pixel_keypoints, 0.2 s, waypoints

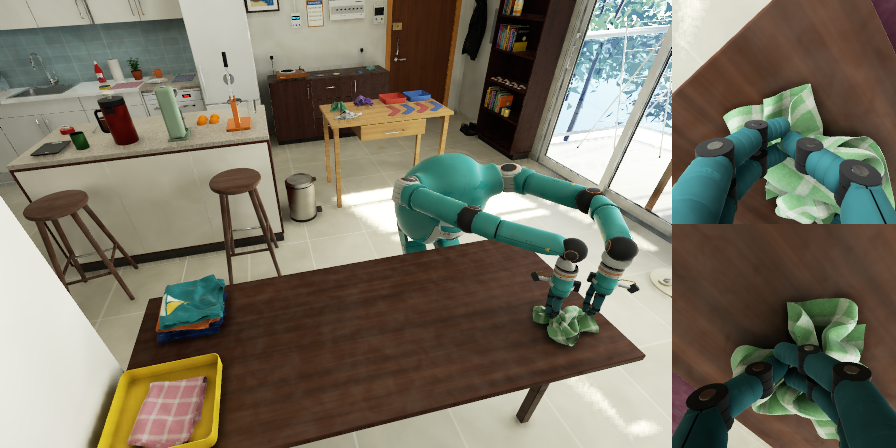R 689 281 1094, 6 88 48, 48 -44 76, 0, tips 0 -6 145, 12 1 146, -12 7 146. L 816 276 1101, -3 88 48, -51 40 -76, 0, tips 0 6 146, 12 -3 147, -12 -3 147. Base. Camera 959, -5 -82 -58

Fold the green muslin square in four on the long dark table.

R723585500714637489714622511t500480500i500524501m500518500 L766582501t500485493i500513494m500512494 B500499500
